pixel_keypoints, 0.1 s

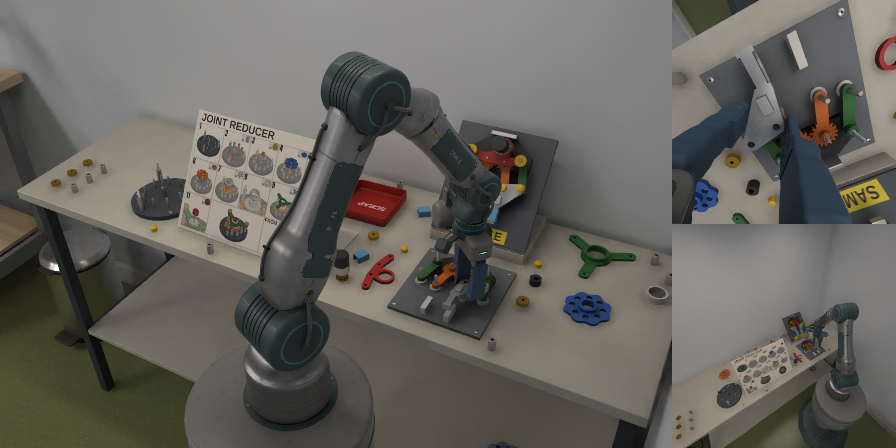R 271 118 1522, 3 77 63, -32 -59 74, 42. Base. Camera 1911, -5 -81 -59

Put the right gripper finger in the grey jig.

R631521503631596504620572501 B500500500
